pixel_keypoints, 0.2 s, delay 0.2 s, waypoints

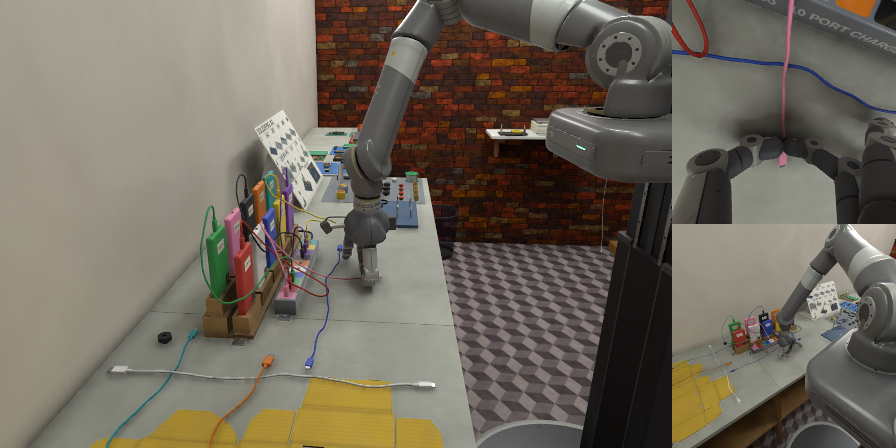R 68 124 1201, 1 91 41, -12 -41 91, 0, tips 0 -13 157, 30 114 166, 0 8 160, -30 117 163. Base. Camera 1338, -1 -94 -34

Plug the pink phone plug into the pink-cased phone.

R529494494529569494528564494t500502499i500504497m500495498r500496503 B500500500
